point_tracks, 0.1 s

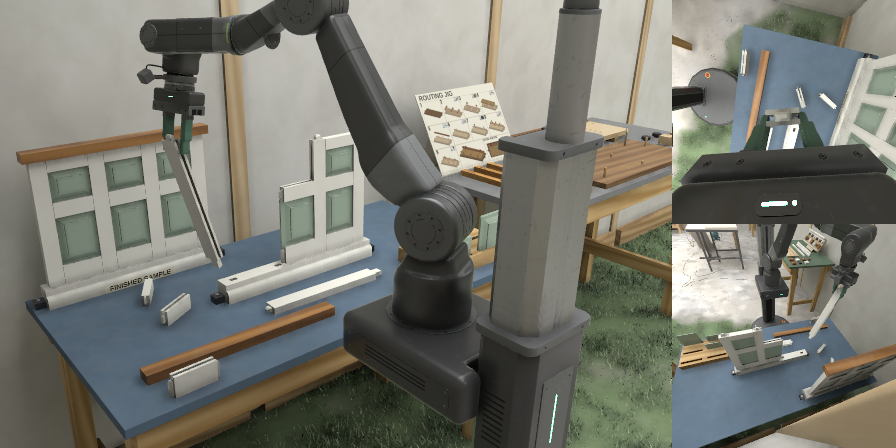R -345 -167 1434, -11 97 22, -83 -21 52, 40. Base. Camera 821, 0 -93 -37
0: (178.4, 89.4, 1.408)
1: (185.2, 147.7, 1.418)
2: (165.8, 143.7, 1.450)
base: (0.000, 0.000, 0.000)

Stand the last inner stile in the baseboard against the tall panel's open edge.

0: (196.2, 77.3, 1.425)
1: (194.3, 134.8, 1.434)
2: (183.5, 130.5, 1.470)
